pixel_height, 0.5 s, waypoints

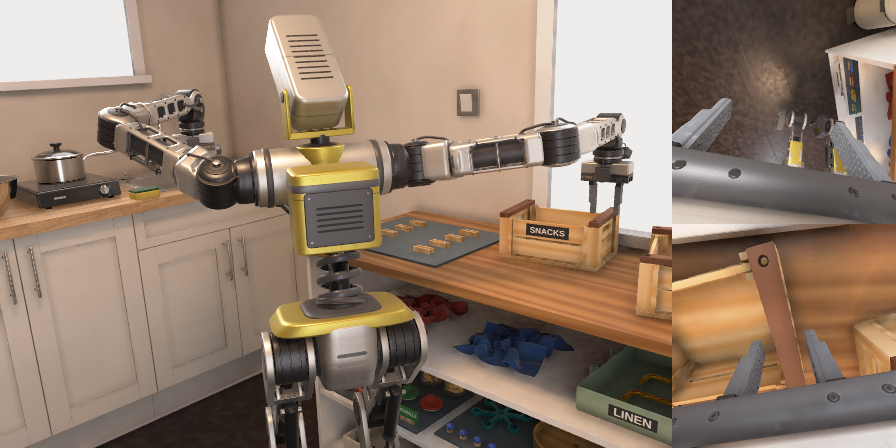R 657 369 1448, 0 100 0, 77 0 -64, 45. L -400 258 1626, 0 100 0, 98 0 21, 110. Base. Camera 509, -1 25 97, 100 6 0

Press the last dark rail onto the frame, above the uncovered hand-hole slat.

R582186204500500500500 L197176251 B500500500
